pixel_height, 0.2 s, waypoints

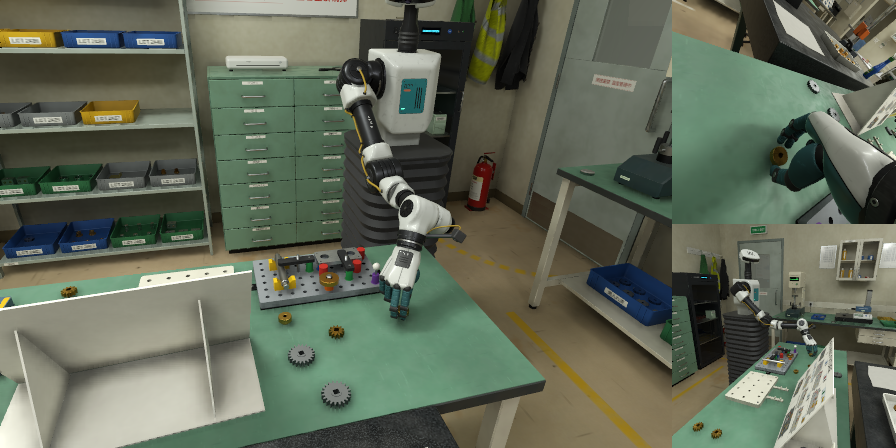R 170 602 779, 0 100 0, -42 0 -91, 35, tips 15 22 124, 24 71 125, 7 72 125, -10 40 66, -21 39 60. Base. Camera 624, 1 45 89, 100 -3 0

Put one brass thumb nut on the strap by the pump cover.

R402308018500500500493t500503500i500495500m500496500r500500499l501501500 B500500500
